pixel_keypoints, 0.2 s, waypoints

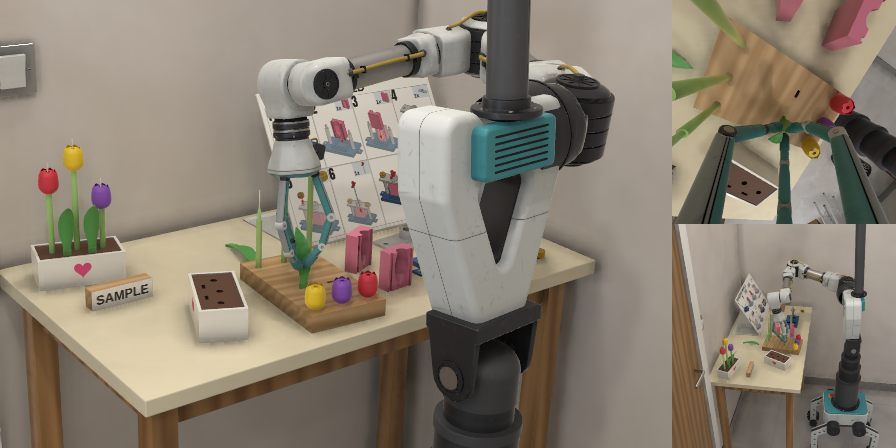R -56 62 1832, 7 98 18, 52 12 -84, 5, tips 0 -8 199, 5 4 197, -10 7 199. Camera 785, 4 -93 -36

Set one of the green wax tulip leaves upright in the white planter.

R459438498462545497468548499t500512495i495495497m513490494
